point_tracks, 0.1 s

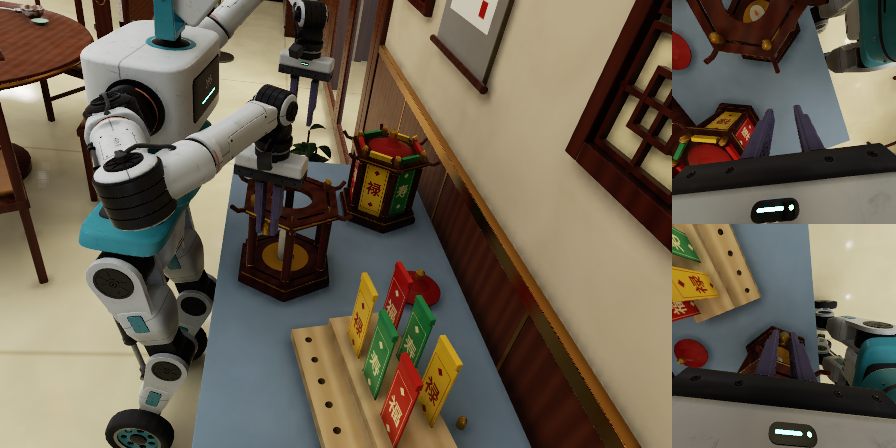R -140 6 965, -14 81 57, -97 -23 10, 17. L -92 -276 1251, -14 81 57, -97 -22 7, 35. Base. Camera 834, 15 -81 -57
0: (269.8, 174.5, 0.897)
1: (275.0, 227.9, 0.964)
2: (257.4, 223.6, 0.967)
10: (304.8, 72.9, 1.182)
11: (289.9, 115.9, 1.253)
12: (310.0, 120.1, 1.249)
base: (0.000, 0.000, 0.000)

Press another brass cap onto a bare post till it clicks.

0: (285.2, 157.4, 0.914)
1: (284.9, 209.4, 0.984)
2: (275.4, 207.9, 0.983)
10: (304.8, 72.9, 1.183)
11: (289.9, 115.9, 1.253)
12: (310.0, 120.1, 1.249)
